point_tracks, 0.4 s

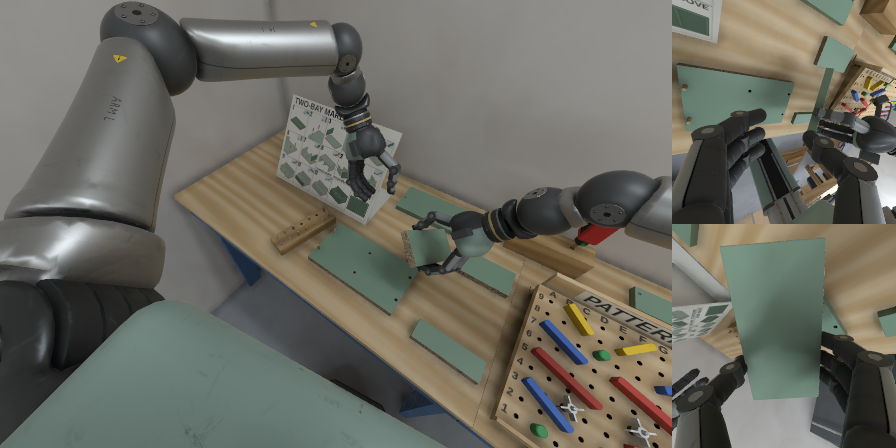R 206 54 572, -56 32 77, 21 95 -24, 75, tips 0 -48 145, 23 45 147, 0 44 147, -23 44 146. L 102 -83 593, 34 86 38, 79 -5 -60, 43, tips 0 31 145, 23 -29 147, 0 -29 147, -23 -30 147. Base. Camera 637, 0 -64 -77
0: (475.1, 231.2, 0.480)
1: (417.9, 226.7, 0.584)
2: (429.9, 266.5, 0.561)
3: (0.000, -0.048, 0.145)
4: (0.023, 0.045, 0.147)
5: (0.000, 0.044, 0.147)
6: (-0.023, 0.044, 0.146)
10: (362.4, 139.6, 0.547)
11: (389.6, 187.0, 0.574)
12: (366.1, 190.4, 0.612)
13: (0.000, 0.031, 0.145)
14: (0.023, -0.029, 0.147)
15: (0.000, -0.029, 0.147)
16: (-0.023, -0.030, 0.147)
base: (0.000, 0.000, 0.000)

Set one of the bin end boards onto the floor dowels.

0: (443.6, 230.9, 0.505)
1: (386.6, 220.6, 0.577)
2: (396.6, 251.4, 0.593)
3: (0.000, -0.005, 0.134)
4: (0.023, 0.019, 0.143)
5: (0.000, 0.020, 0.143)
6: (-0.023, 0.019, 0.142)
10: (362.3, 139.6, 0.548)
11: (389.5, 186.9, 0.575)
12: (366.0, 190.4, 0.613)
13: (0.000, 0.032, 0.145)
15: (0.000, -0.030, 0.147)
base: (0.000, 0.000, -0.001)
